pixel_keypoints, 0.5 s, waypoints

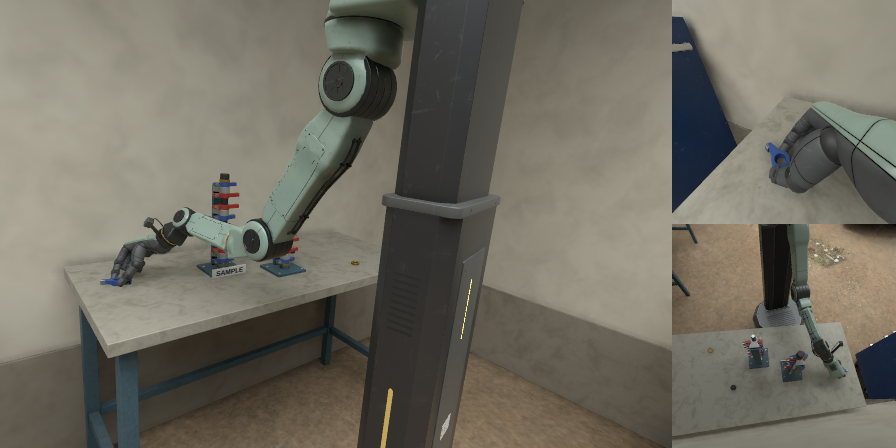R -638 158 1106, -43 86 -28, -78 -20 59, 14, tips 21 31 149, 21 76 150, 8 53 86, -14 48 76. Base. Camera 1205, 9 -97 -21

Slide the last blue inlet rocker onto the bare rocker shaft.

R307514495285568499282565492t500509498i501491498m500500492r500501494 B500500500
